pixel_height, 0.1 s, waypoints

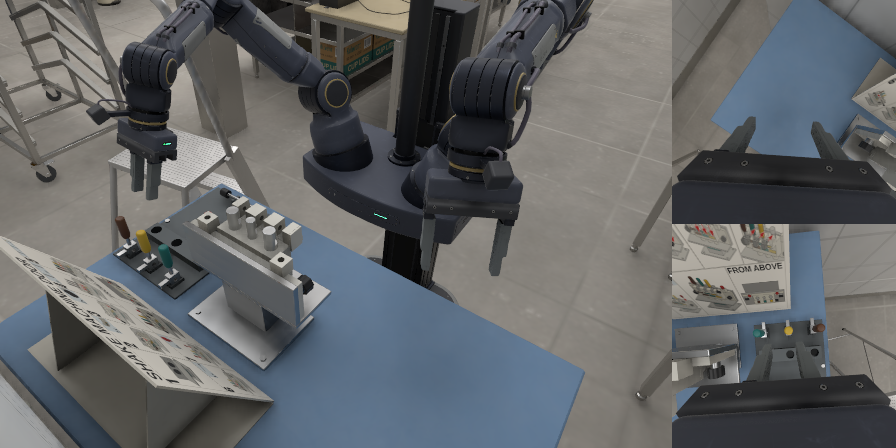R -356 520 694, -21 94 -28, -80 0 60, 33. L 168 443 431, -4 94 -34, -99 0 12, 80. Base. Camera 710, 0 66 75, 100 0 0

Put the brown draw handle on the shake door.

R117204135500500500500 L459261267500500500500 B500499500
